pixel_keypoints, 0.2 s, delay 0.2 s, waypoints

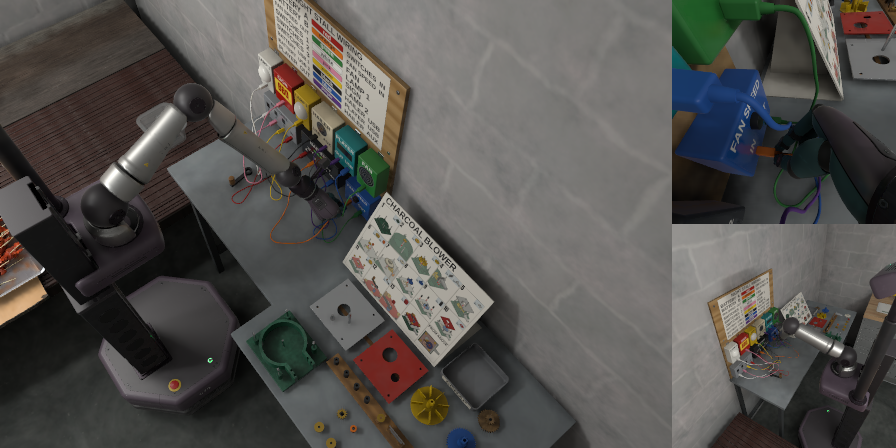R 20 -56 1862, 45 2 89, 49 83 -27, 0, tips 13 38 125, 19 53 126, 7 45 63, -10 42 56, -22 41 51. Base. Camera 1634, 1 -50 -87

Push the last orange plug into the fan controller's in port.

R488470500504469501507476501t502496498i498505498m500498507r500499505l501498505 B500500500
